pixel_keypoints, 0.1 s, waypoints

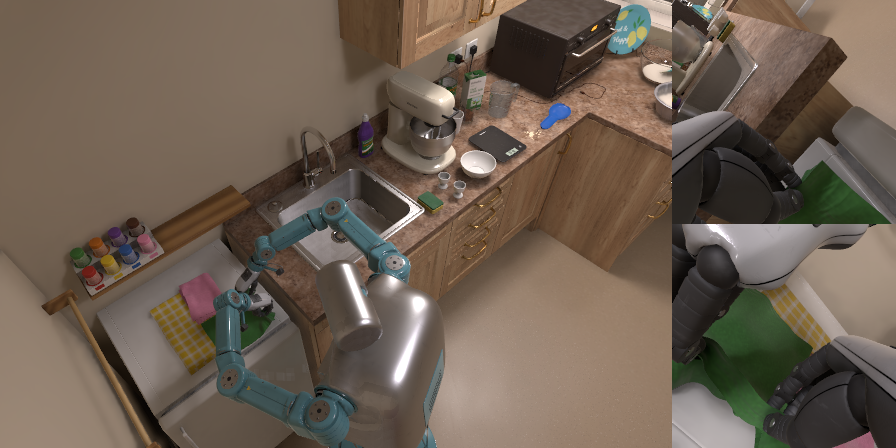R -322 262 1784, -2 59 81, -77 50 -39, 0, tips 16 42 123, 22 57 125, 4 56 124. L -260 320 1726, -2 59 81, -77 51 -38, 0, tips 15 -43 122, 21 -56 125, 4 -56 124. Base. Camera 2399, -6 -66 -75

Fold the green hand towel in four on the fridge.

R402578482410600484406605484t501513495i499489496m501496499 L418607483420634483425629484t502486495i499511496m500503499 B500500500
